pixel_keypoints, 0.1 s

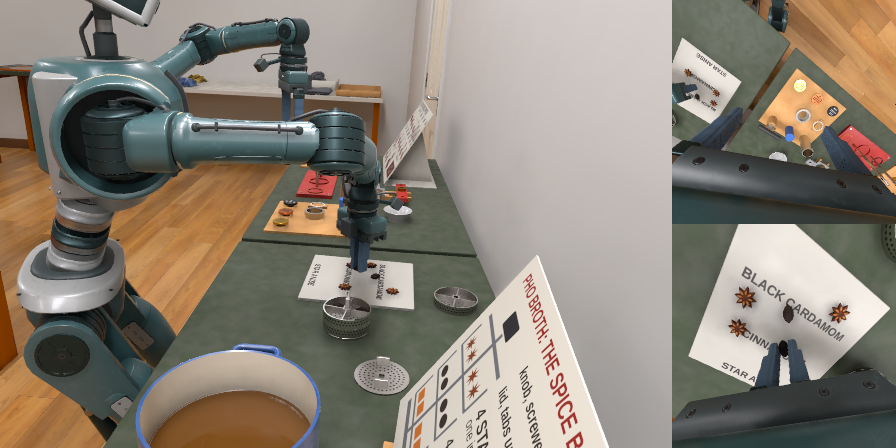R 50 89 1131, -4 93 36, 63 30 -72, 13. L -110 -260 1290, -4 93 36, -32 -35 88, 110. Base. Camera 531, 4 -93 -36

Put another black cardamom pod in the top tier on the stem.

R522466463515543463522550465 L456270500 B500500500
